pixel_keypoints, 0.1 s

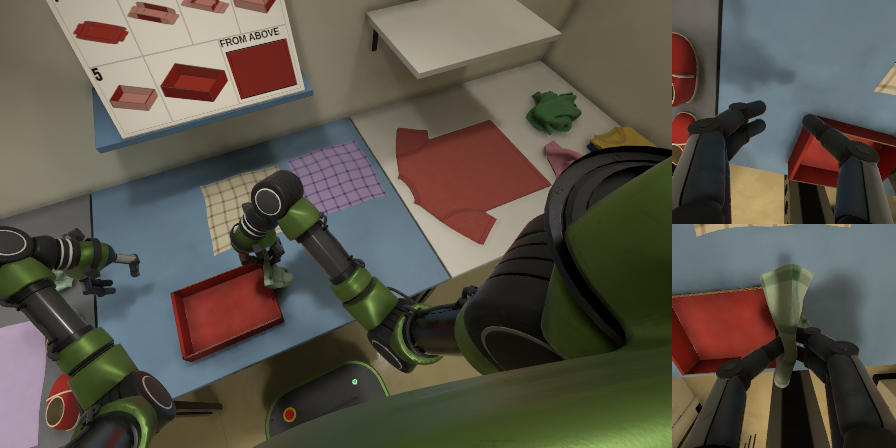R -168 84 753, 0 50 86, 92 -35 20, 0, tips 0 -4 145, 12 11 146, -12 10 146. L -500 128 744, 0 50 87, 83 -49 28, 40, tips 0 29 145, 12 -28 147, -12 -28 147. Base. Camera 842, 0 -50 -86

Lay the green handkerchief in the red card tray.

R417526485424563487432558487t500514492i500488494m500488495 L251549500300570501270592498t500500500i500499500m500500500 B500500500
